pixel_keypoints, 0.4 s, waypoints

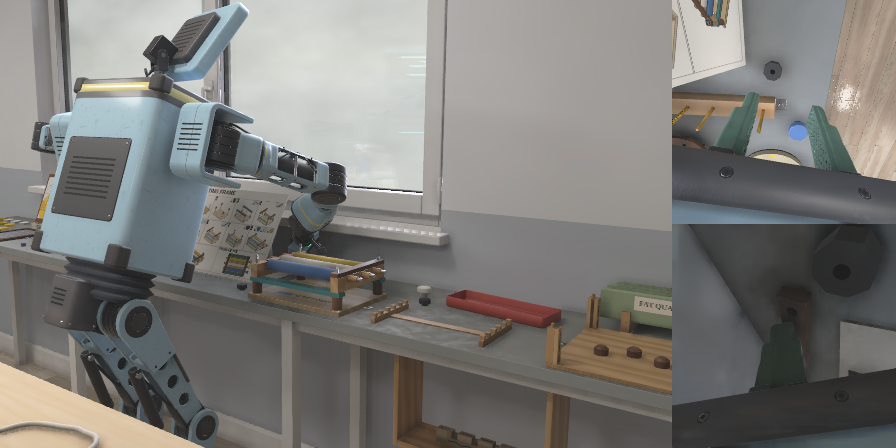R -106 129 2247, -2 67 74, -54 62 -57, 0. L -612 -15 2225, -1 99 17, -72 11 -68, 46. Base. Camera 1274, 1 -99 -16

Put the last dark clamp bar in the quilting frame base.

R472522491481557487478564487 L313438500306494500324490500 B500500500
